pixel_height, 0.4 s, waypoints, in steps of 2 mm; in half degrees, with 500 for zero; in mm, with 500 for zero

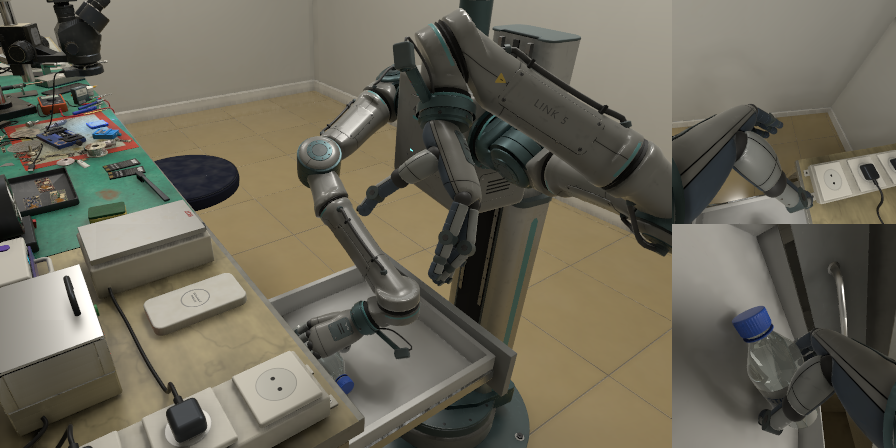R -48 729 693, -41 84 36, -82 -18 -54, 85, tips 14 -4 122, 21 96 121, 4 96 123, -13 97 119, -28 95 102. L 72 288 450, -61 76 -21, -62 -30 72, 93, tips 15 10 122, 21 -103 119, 4 -105 123, -13 -106 119, -28 -102 98. Camera 1276, 0 51 86, 100 0 0

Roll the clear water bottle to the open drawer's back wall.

R315342292495497491506t501498500i500504499m500505500r500504500l500503498 L401237494
